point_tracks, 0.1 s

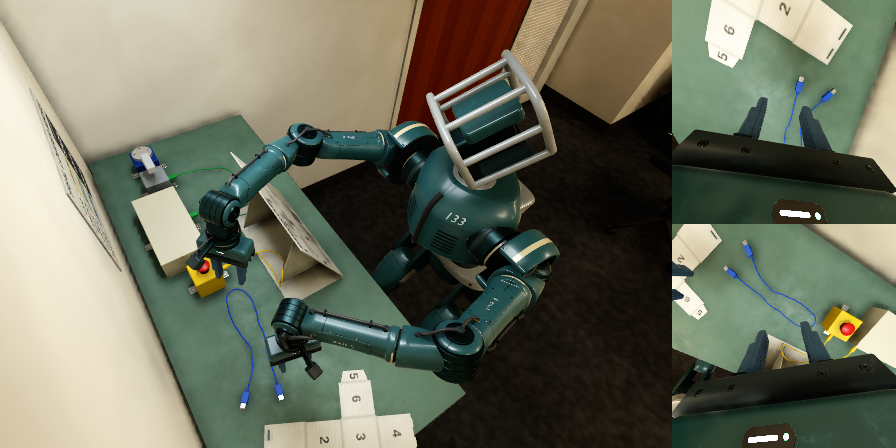R -242 118 910, -8 71 70, -96 -25 13, 46. L -94 316 904, -4 66 75, -94 23 -26, 46. Base. Camera 1089, 6 -62 -79
0: (223.8, 238.9, 0.826)
1: (242.9, 278.4, 0.906)
2: (216.5, 270.8, 0.914)
10: (291.9, 338.1, 0.814)
11: (279.8, 366.3, 0.895)
12: (307.6, 357.1, 0.912)
base: (0.000, 0.000, 0.000)

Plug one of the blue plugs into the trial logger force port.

0: (223.7, 239.1, 0.826)
1: (242.8, 278.5, 0.906)
2: (216.3, 270.9, 0.915)
10: (283.8, 346.0, 0.844)
11: (272.8, 372.6, 0.925)
12: (299.8, 363.6, 0.942)
